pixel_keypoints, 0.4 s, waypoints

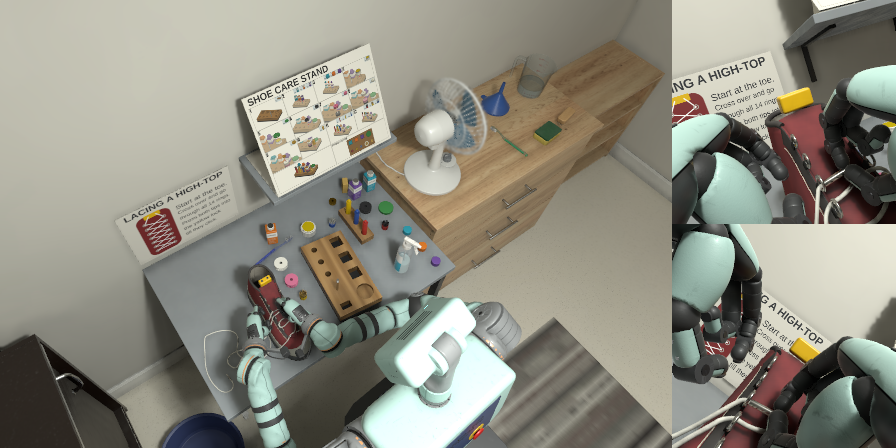R -167 243 1489, -58 4 81, -42 -87 -26, 0, tips 15 31 90, 16 43 92, 5 37 55. L -201 267 1466, 24 -9 97, 48 88 -4, 7, tips 14 -26 90, 15 -53 92, 5 -37 62. Base. Camera 1505, 3 -55 -83

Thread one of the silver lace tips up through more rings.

R464629500445628501441616499t501504498i500496498m500500501 L413655500432645500426629500t500500500i500500500m500500499 B500500500
